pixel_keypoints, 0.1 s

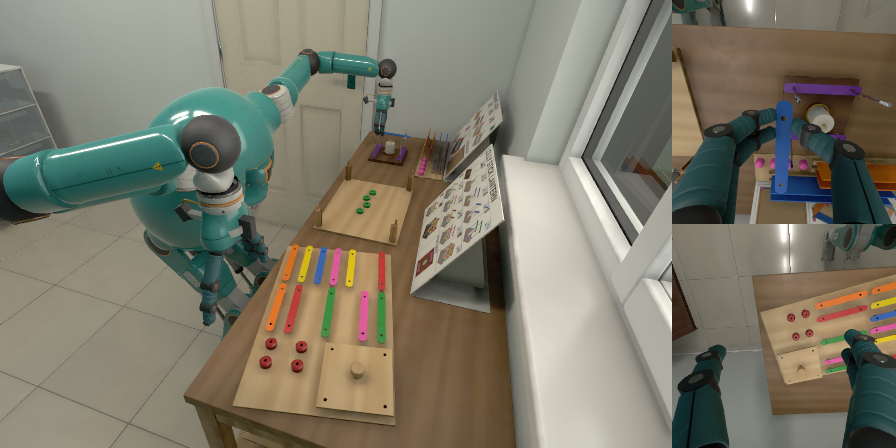R -162 93 587, -3 82 57, 31 -53 78, 126, tips 0 -75 146, 12 74 147, -12 74 147. L 183 -379 1475, -2 83 56, 32 -53 79, 13, tips 0 15 145, 12 -15 146, -12 -15 147. Base. Camera 666, 3 -82 -57

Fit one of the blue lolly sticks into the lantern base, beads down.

R389493501 L545314503544358499543361506t500492497i500506498m500507498
